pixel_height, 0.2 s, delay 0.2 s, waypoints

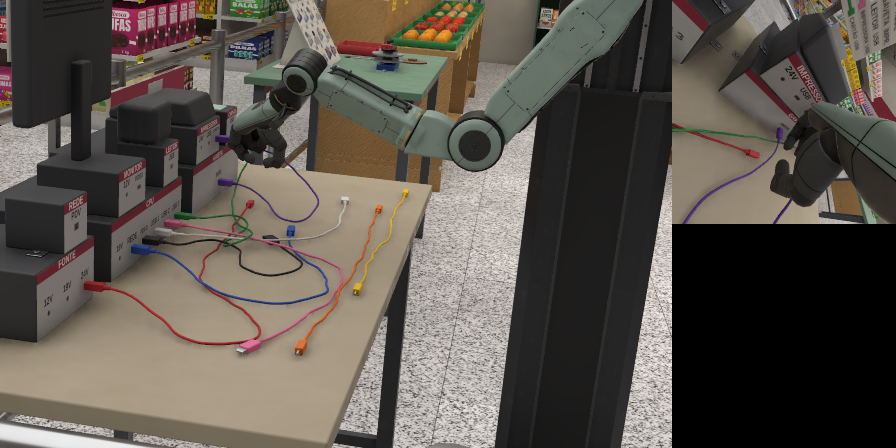R -118 482 2024, 16 92 37, -87 -4 49, 9, tips 22 37 129, 23 77 130, 8 53 89, -14 48 80. Base. Camera 574, 2 28 96, 100 -7 0

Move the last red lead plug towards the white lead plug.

R252175068517472494501t500500500i500500500m500500500r500500500 B500500500
